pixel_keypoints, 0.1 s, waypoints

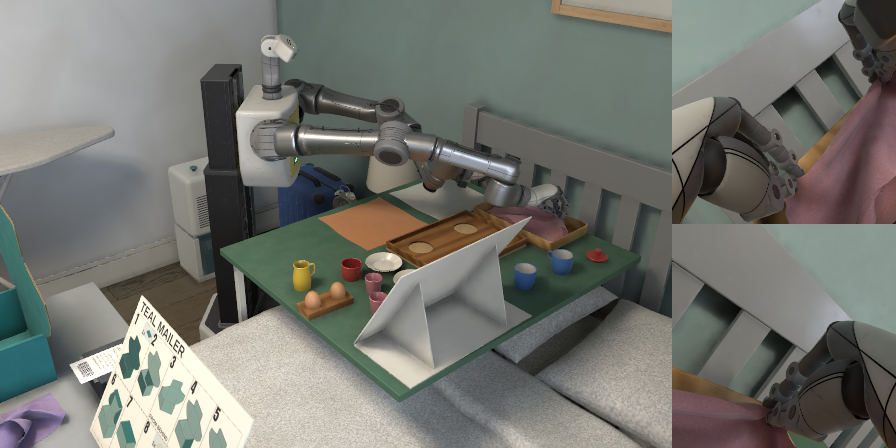R 668 -33 1980, 59 64 49, 78 -62 -12, 0, tips 18 46 135, 27 54 136, 4 52 135, -11 51 132. L 539 -91 2111, 51 72 47, -84 53 11, 0, tips 19 -54 130, 28 -62 136, 5 -59 135, -11 -54 132. Base. Camera 978, -1 -88 -47

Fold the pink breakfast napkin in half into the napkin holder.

R706451511720493511725487511t505541477i491475487m502489494r500500500 L654420509666465509671460509t503474484i493524489m500511494r500499500 B500500500
